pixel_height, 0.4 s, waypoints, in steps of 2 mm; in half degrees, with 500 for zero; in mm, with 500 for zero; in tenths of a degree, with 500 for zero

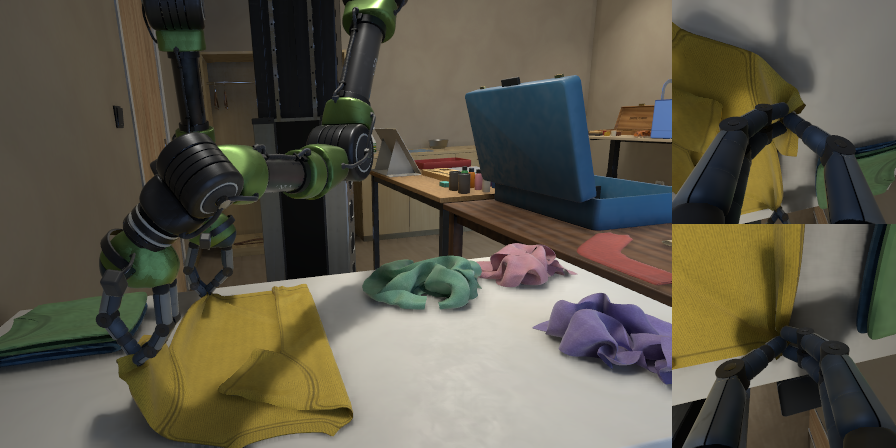R -272 310 792, -20 98 -5, -96 -21 -20, 0, tips 0 -5 145, 12 5 147, -12 4 147. L -257 267 483, -13 99 -3, -99 -13 2, 0, tips 0 8 145, 12 -3 146, -12 -3 147. Base. Camera 1149, -1 24 97, 100 4 0

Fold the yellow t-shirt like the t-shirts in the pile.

R212281424496502515500t500524485i500479489m500481490 L174322455501491513500t500475486i500518490m500519489 B500500500
